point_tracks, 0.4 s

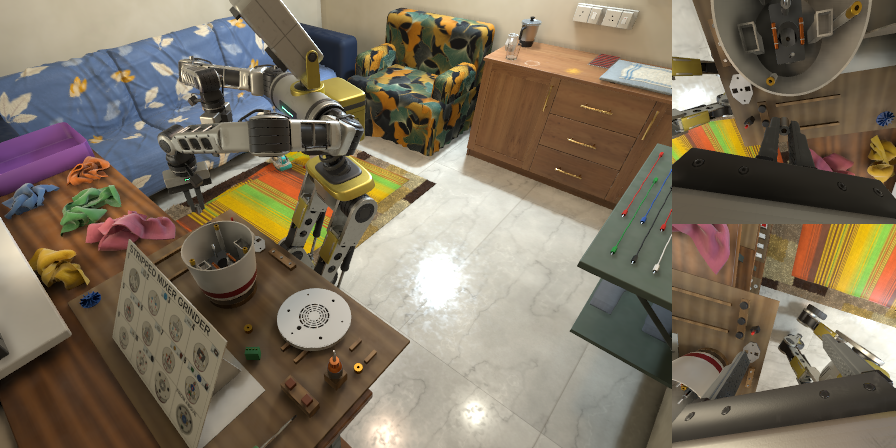R -366 -261 1271, 3 75 66, 24 -65 72, 102. L -390 -51 1097, 3 74 67, -91 30 -29, 14. Base. Camera 927, -3 -75 -67
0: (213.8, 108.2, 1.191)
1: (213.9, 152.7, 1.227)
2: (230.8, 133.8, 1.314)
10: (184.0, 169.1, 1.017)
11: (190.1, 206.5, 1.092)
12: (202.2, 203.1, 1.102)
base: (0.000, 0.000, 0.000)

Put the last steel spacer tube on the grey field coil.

0: (213.8, 108.4, 1.191)
1: (213.9, 152.8, 1.227)
2: (230.8, 134.0, 1.314)
10: (193.3, 190.8, 0.975)
11: (201.7, 227.6, 1.051)
12: (209.0, 224.9, 1.059)
